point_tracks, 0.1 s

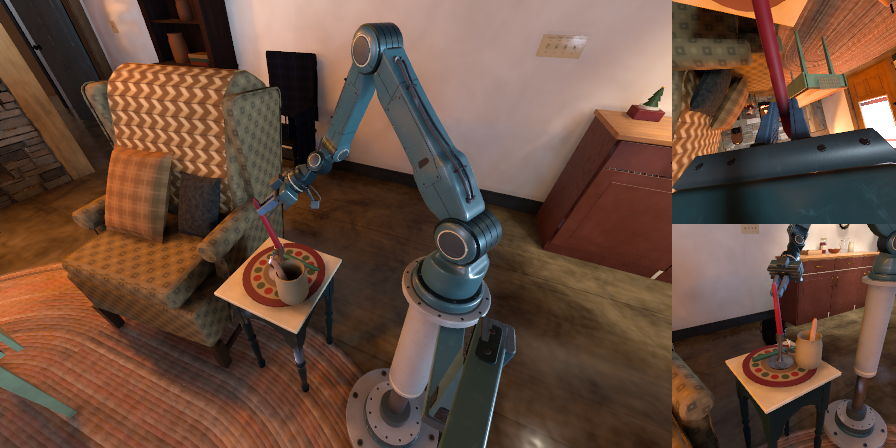R -215 -46 782, -78 53 32, 10 62 -78, 16. Camera 1377, 0 -77 -63
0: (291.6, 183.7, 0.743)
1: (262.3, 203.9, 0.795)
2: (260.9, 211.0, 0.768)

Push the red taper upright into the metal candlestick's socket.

0: (302.7, 188.7, 0.757)
1: (269.5, 206.7, 0.795)
2: (268.9, 210.7, 0.779)
